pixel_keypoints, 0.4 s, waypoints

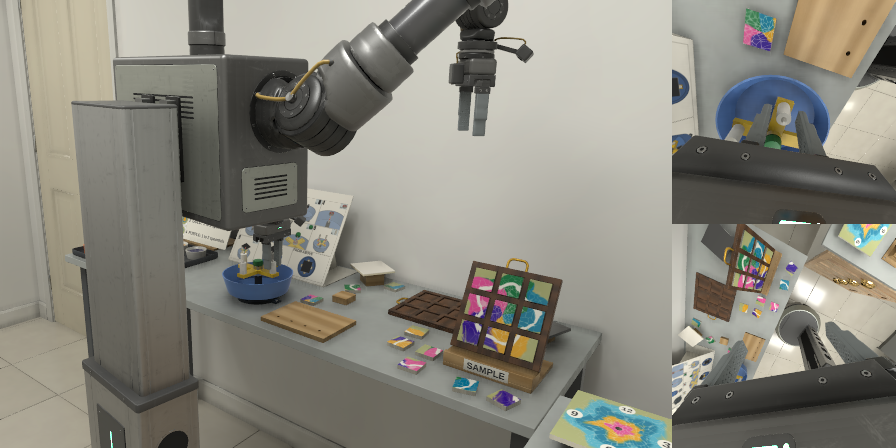R 252 -182 1058, -2 97 24, 1 24 -97, 110. L -178 110 1593, -2 97 24, -54 19 -82, 35. Base. Camera 1415, 2 -97 -24

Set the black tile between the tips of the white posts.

R638254499 L428470493 B500500500
